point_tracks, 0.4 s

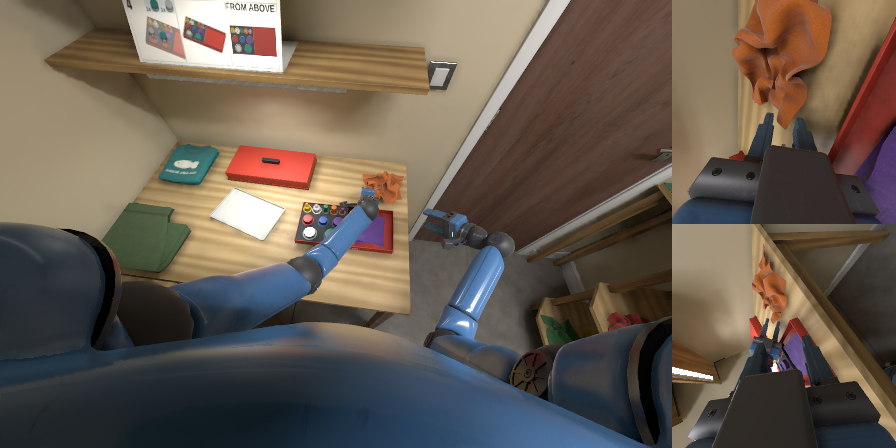R 329 -17 792, -52 -34 78, 30 78 54, 50. L 128 -121 957, 10 -33 94, -9 94 34, 30. Base. Camera 796, 0 -51 -86
0: (460.6, 230.7, 0.698)
1: (427.2, 210.1, 0.773)
2: (428.8, 225.9, 0.811)
10: (365.7, 201.5, 0.845)
11: (364.2, 200.4, 0.966)
12: (365.7, 189.0, 0.949)
base: (0.000, 0.000, 0.000)

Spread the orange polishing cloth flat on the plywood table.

10: (365.9, 199.6, 0.850)
11: (364.4, 198.9, 0.971)
12: (365.9, 187.5, 0.955)
